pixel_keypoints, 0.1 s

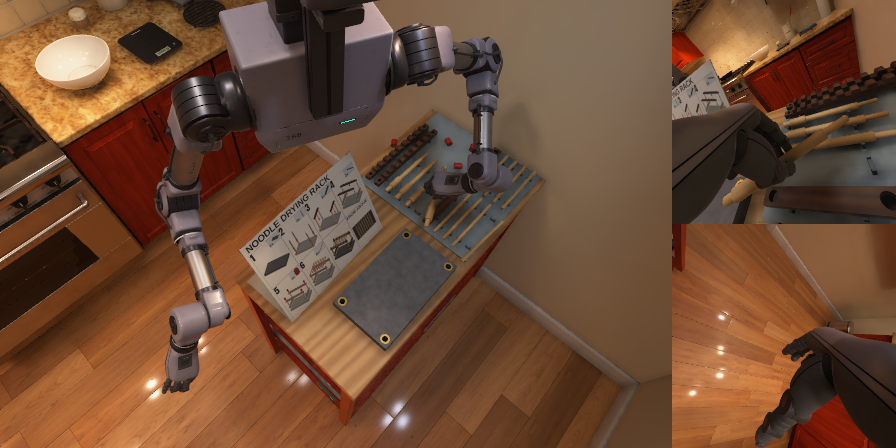R -414 365 1127, -58 23 78, 25 96 -10, 96, tips 15 -12 123, 26 105 124, 5 106 125, -16 106 122, -40 102 103. L 320 -102 1350, -11 37 92, 93 36 -4, 10, tips 15 -35 124, 22 -60 125, 5 -60 125, -12 -42 56, -27 -38 52. Base. Camera 1204, 0 -51 -86

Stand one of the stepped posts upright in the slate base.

R358706500 L612433480599459483594457481t503474488i499514494m500513494r500500500l500499499 B500500500
